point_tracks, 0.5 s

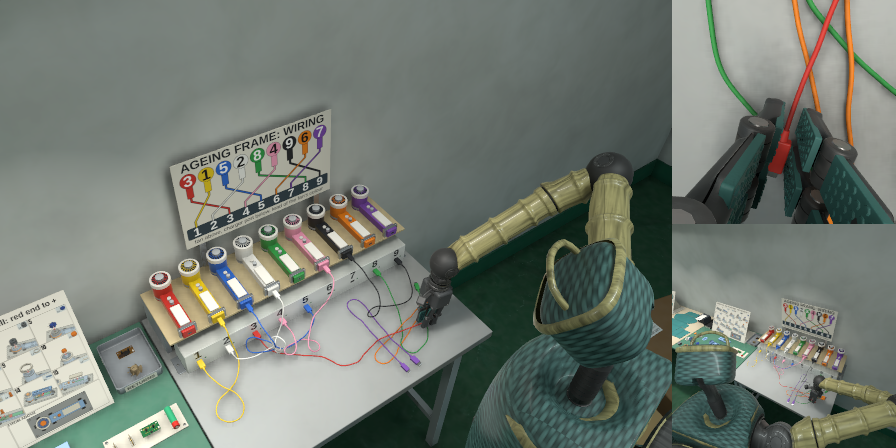R 275 285 1813, -12 76 64, -48 -61 63, 12. Camera 1464, 2 -73 -68
0: (435.2, 290.0, 1.736)
1: (429.2, 321.3, 1.803)
2: (423.0, 313.7, 1.823)

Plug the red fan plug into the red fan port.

0: (435.6, 286.0, 1.724)
1: (428.4, 316.2, 1.794)
2: (424.6, 311.5, 1.806)
